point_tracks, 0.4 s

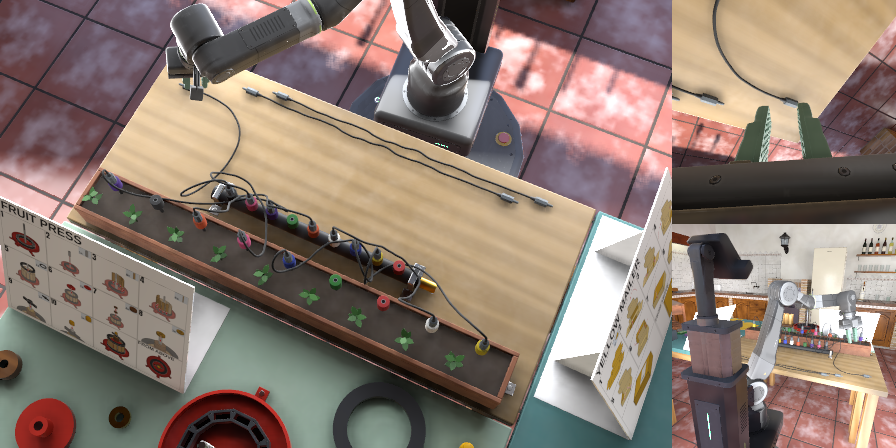R -289 -293 1584, -18 23 95, -97 9 -21, 24. Base. Camera 1519, -3 -38 -92
0: (195.3, 55.4, 1.469)
1: (205.5, 80.5, 1.588)
2: (183.9, 81.7, 1.579)
base: (0.000, 0.000, 0.000)

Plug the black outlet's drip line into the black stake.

0: (195.3, 71.3, 1.540)
1: (202.1, 78.8, 1.662)
2: (182.1, 83.5, 1.652)
